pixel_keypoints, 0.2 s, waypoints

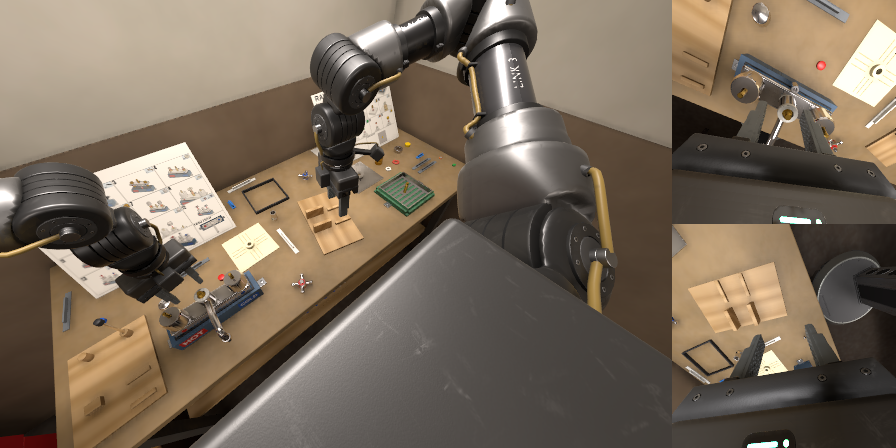R 3 -54 560, 0 61 79, 41 72 -55, 57. L -339 146 505, -1 61 79, 58 -64 50, 47. Base. Camera 643, 0 -61 -79

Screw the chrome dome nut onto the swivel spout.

R500407500 L305558519350576521330617510 B500500500
